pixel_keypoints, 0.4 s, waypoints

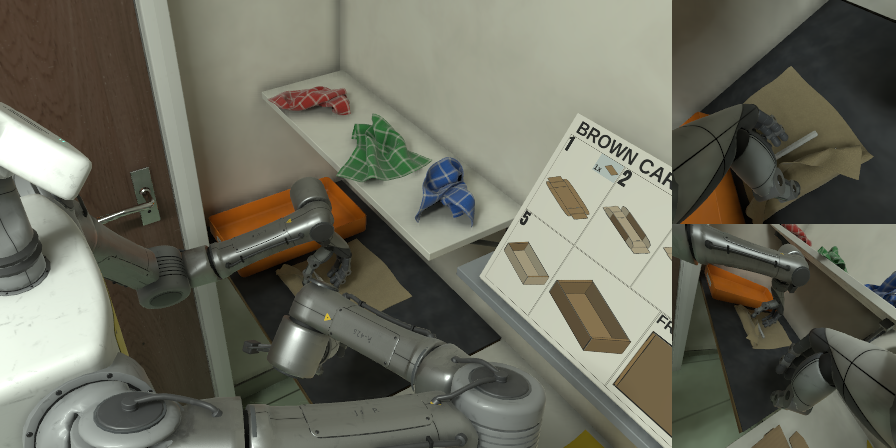R -25 245 1187, 5 68 73, 33 -70 63, 26, tips 15 29 135, 25 71 135, 7 71 135, -11 72 132. L -32 131 1504, -35 83 43, -80 -3 -60, 64, tips 12 -11 134, 25 -91 135, 7 -91 136, -11 -91 131. Base. Camera 1108, -1 -77 -64

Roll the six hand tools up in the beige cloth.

R480642500481712501489685499t500501499i500500500r500500500 L504527507469592505501590508t500500500i500500500m500500500r500500500 B500500500
